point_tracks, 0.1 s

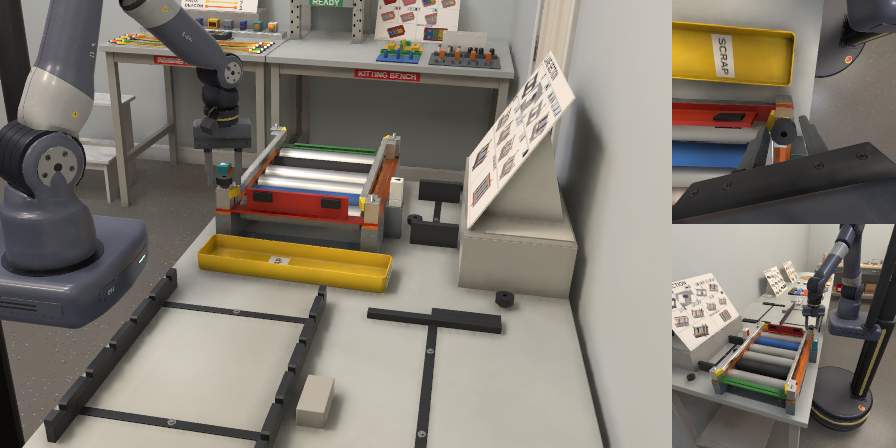R -227 -91 1450, -3 91 41, -99 4 -15, 44. Base. Camera 666, 3 -91 -42
0: (221.0, 121.1, 1.400)
1: (239.1, 177.8, 1.455)
2: (207.4, 178.7, 1.445)
base: (0.000, 0.000, 0.000)

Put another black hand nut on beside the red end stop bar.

0: (221.9, 112.3, 1.392)
1: (240.1, 169.7, 1.447)
2: (208.2, 170.6, 1.437)
